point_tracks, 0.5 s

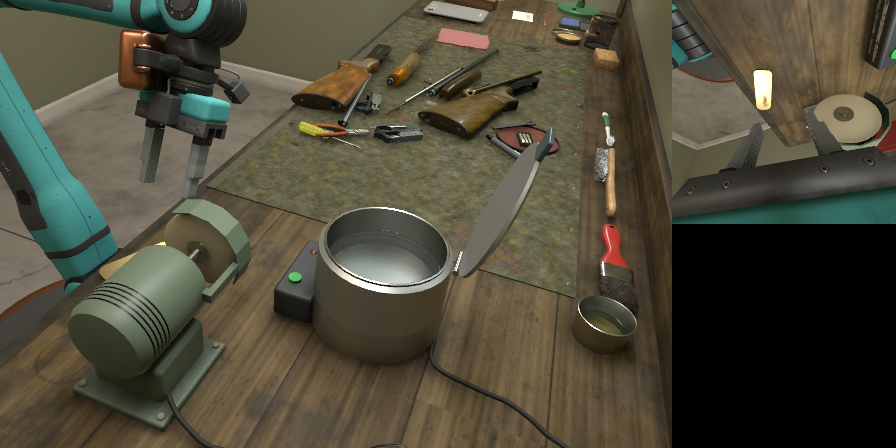R -221 -56 733, -26 94 23, 88 33 -35, 60. Camera 540, 9 -81 -58
0: (185.9, 90.3, 0.706)
1: (144.6, 171.4, 0.747)
2: (191.3, 189.7, 0.719)

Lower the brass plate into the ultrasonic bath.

0: (170.1, 135.9, 0.740)
1: (131.5, 202.9, 0.796)
2: (160.5, 229.3, 0.752)
